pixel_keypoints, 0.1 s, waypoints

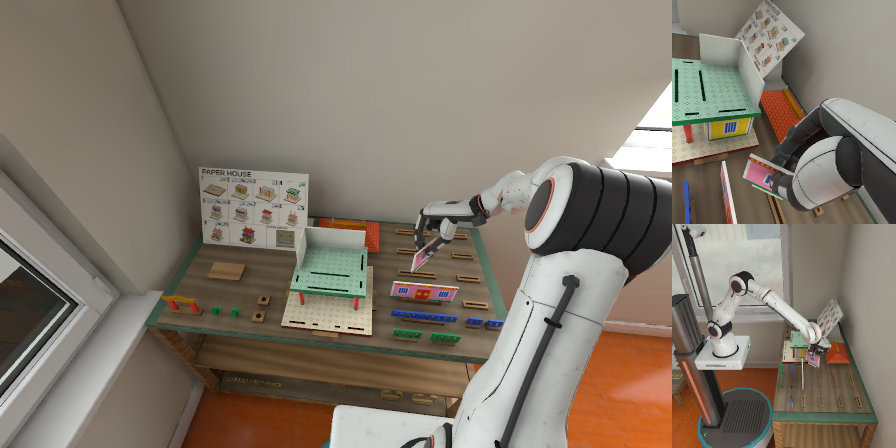R 273 71 874, -17 81 56, -66 -52 55, 1, tips 21 53 175, 33 76 178, 9 76 177, -14 60 80, -31 60 73. Base. Camera 1615, 0 -72 -70

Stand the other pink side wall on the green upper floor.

R583478482574531482570528475t502515495i499493497m499493497r500500500l501499501 B500499500
